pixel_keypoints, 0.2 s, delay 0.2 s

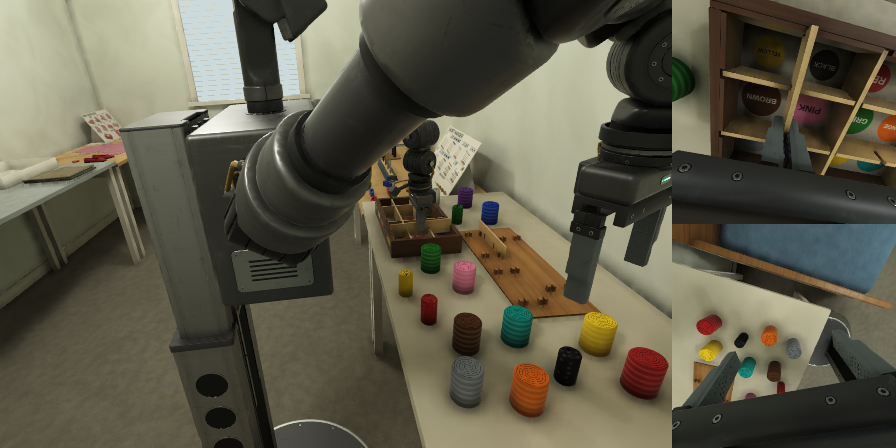R 292 49 404, 7 91 40, -85 26 -45, 110. L 266 6 1190, 10 91 40, -4 -40 92, 4. Base. Camera 571, -7 -91 -41

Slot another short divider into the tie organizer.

R799403500 L581452503582504500583507507 B500500500
